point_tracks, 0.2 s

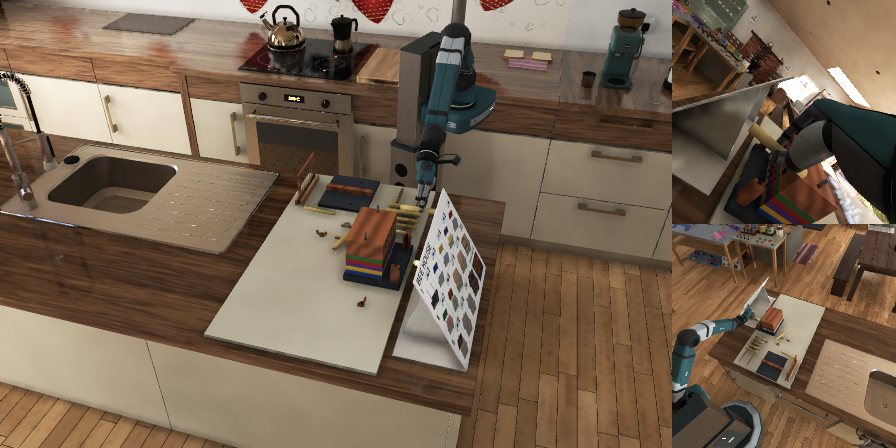R 255 -50 1826, -14 97 19, -27 15 -95, 4, tips 16 32 124, 16 58 125, 7 45 62. Base. Camera 1227, -2 -81 -59
0: (427.8, 166.2, 1.803)
1: (421.7, 205.8, 1.837)
2: (420.5, 206.8, 1.814)
3: (0.016, 0.032, 0.124)
4: (0.016, 0.058, 0.125)
5: (0.007, 0.045, 0.062)
base: (0.000, 0.000, 0.000)

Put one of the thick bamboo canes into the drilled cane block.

0: (424.9, 179.6, 1.774)
1: (418.4, 219.6, 1.806)
2: (417.5, 220.6, 1.787)
3: (0.017, 0.043, 0.121)
4: (0.017, 0.049, 0.122)
base: (0.000, 0.000, -0.001)
